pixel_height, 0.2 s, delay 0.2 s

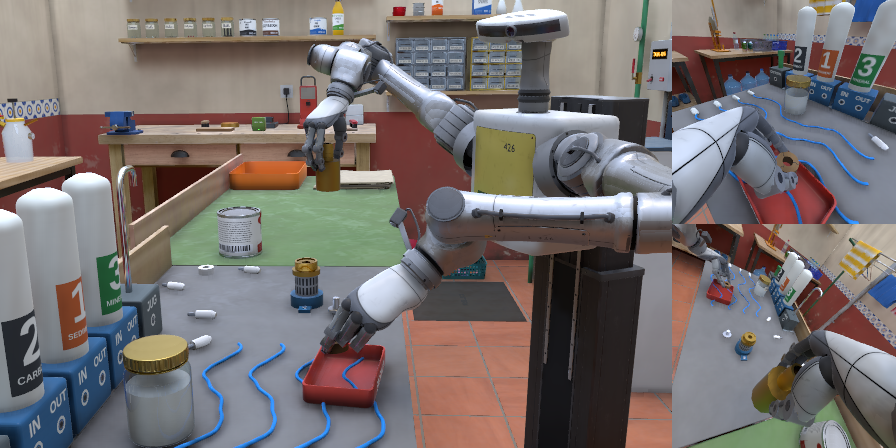R -21 204 1435, 0 100 0, -66 0 -76, 46, tips 14 20 134, 26 82 135, 7 82 135, -11 47 60. L -3 388 882, -49 80 34, 57 1 82, 18, tips 15 -26 134, 16 -73 135, 7 -48 68, -11 -46 60. Base. Camera 457, 0 23 97, 100 1 0

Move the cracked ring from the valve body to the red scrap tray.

R327161254500500500485t502543484i497476494m500479493r500500500 L336341065500500500485t499491498i501508498m500500500r500500501 B500500500
